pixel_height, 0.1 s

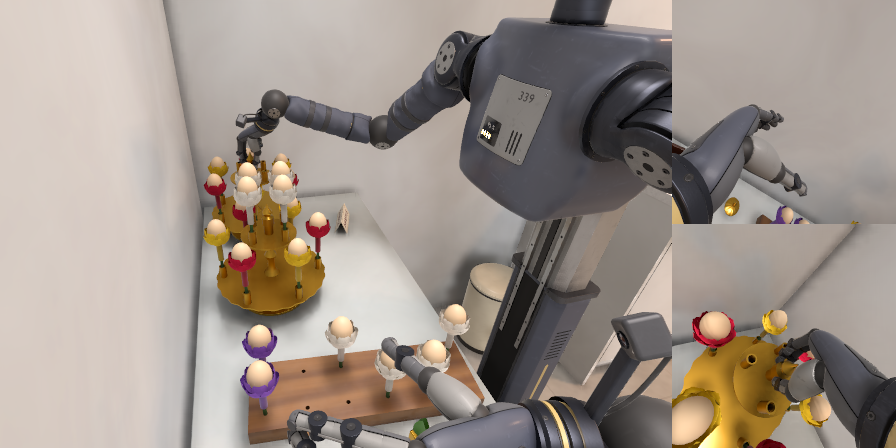R -242 461 1058, 0 100 0, -78 0 62, 19, tips 16 30 124, 24 63 125, 6 64 125, -10 43 56, -22 41 51. L 23 284 198, -74 16 65, 67 10 74, 96, tips 15 12 123, 21 -106 124, 4 -106 125, -13 -107 122, -28 -104 102. Base. Camera 691, 2 53 85, 100 -3 0

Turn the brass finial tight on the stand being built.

R250163230500531500485t503529489i497485494m499487494r500500500l501499501 L353383407 B500500500
